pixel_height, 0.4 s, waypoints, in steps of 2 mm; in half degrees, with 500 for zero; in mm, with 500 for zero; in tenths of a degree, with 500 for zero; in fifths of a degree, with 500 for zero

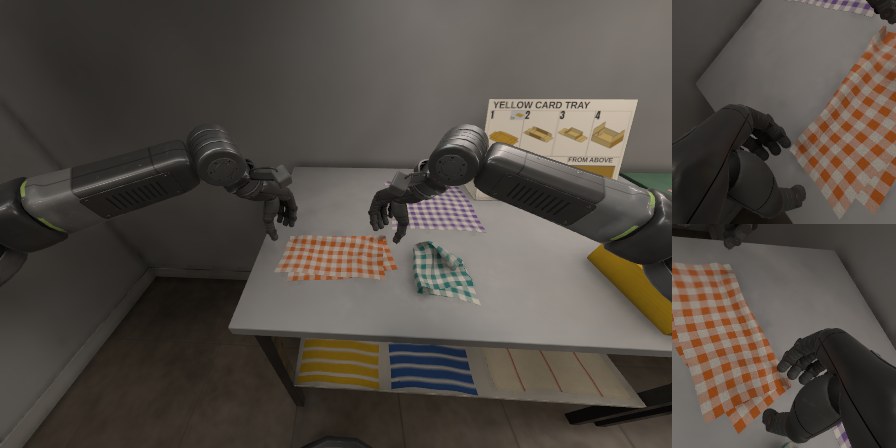R 113 351 372, 1 99 -13, -56 11 82, 44, tips 15 17 124, 21 76 125, 4 76 126, -12 77 121, -28 78 109. L -129 352 386, 0 99 -15, -39 -14 -91, 44, tips 15 -17 125, 21 -77 125, 4 -76 125, -13 -77 121, -28 -79 109. Base. Head 3 32. Camera 1273, -1 66 75, 100 1 0

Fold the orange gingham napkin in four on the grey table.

R403241464515463504501t500500500i500500500m501501499r500500500 L264238464517500500501t500500500i500500500m500500500r500500500l500501500 B500500500
